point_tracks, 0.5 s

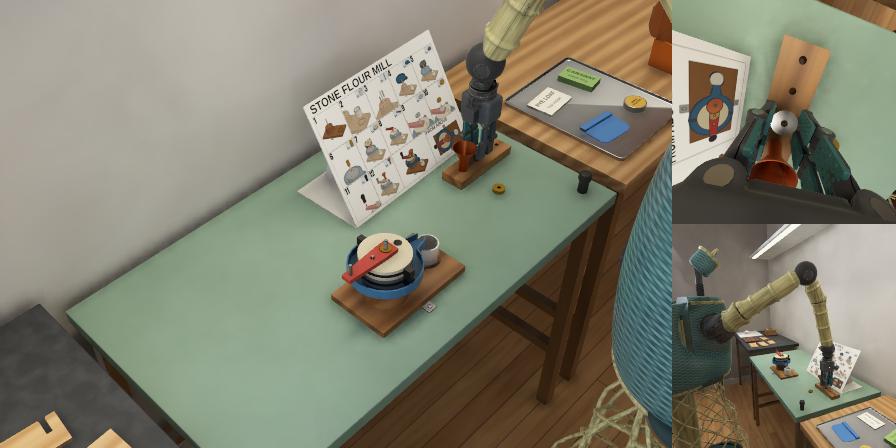R 336 -186 1981, 4 73 68, 70 46 -54, 30. Base. Camera 1299, -3 -73 -69
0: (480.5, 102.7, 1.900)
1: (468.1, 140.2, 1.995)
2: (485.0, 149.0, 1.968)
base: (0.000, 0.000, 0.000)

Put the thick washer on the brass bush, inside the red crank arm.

0: (485.3, 80.9, 1.848)
1: (471.4, 120.0, 1.943)
2: (486.0, 127.9, 1.922)
